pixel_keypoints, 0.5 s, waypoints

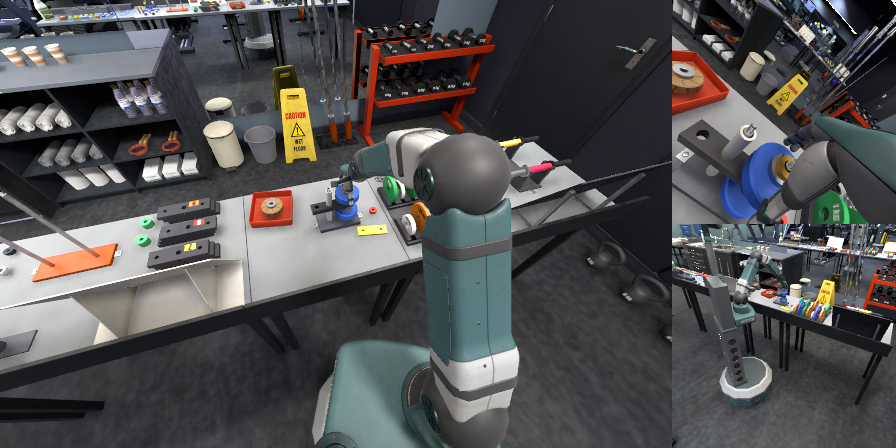R 38 -115 852, 0 61 79, -23 -77 59, 96, tips 15 -11 124, 21 104 125, 4 104 126. Base. Head 11 53. Camera 1543, 0 -61 -79

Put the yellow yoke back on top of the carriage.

R523392424524452441517425426t500514501i500480501m500481499 B500500500
